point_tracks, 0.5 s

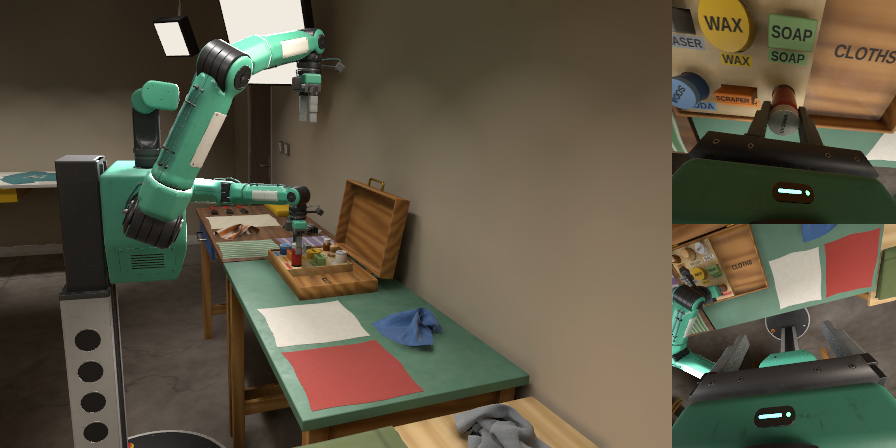R -82 -308 1446, -3 97 23, 29 23 -93, 110. L -149 98 1897, -4 97 23, 29 23 -93, 39. Base. Camera 648, 3 -97 -24
0: (307.6, 73.9, 1.418)
1: (301.7, 116.1, 1.507)
2: (312.3, 117.7, 1.386)
10: (296.7, 217.9, 1.869)
11: (297.7, 250.8, 1.869)
12: (294.4, 246.4, 1.924)
base: (0.000, 0.000, 0.000)

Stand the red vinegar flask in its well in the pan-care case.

10: (296.6, 221.4, 1.872)
11: (297.5, 254.0, 1.875)
12: (294.4, 249.9, 1.925)
